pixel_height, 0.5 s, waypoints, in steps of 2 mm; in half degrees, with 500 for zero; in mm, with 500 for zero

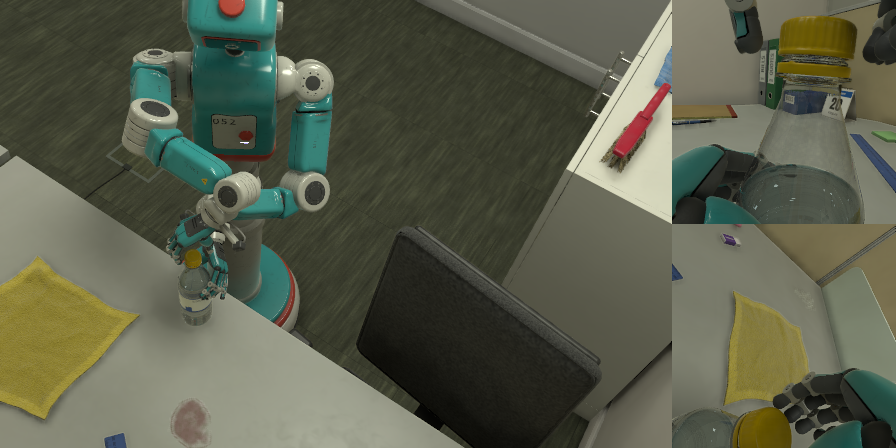R -126 1079 718, 0 100 -1, -95 0 -30, 40, tips 10 6 82, 15 56 83, 2 56 82, -8 56 80, -18 56 72. L -123 1168 708, -52 47 -71, -73 18 66, 49, tips 12 7 81, 14 -53 83, 3 -52 84, -8 -51 81, -20 -71 66. Camera 2029, 9 80 60, 99 -11 0

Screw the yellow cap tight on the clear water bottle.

R192255475500418500501t500500500i499500500m500501500r500501500l500501499 L195287430500500500485t497482502i500509499m500512497r501504499
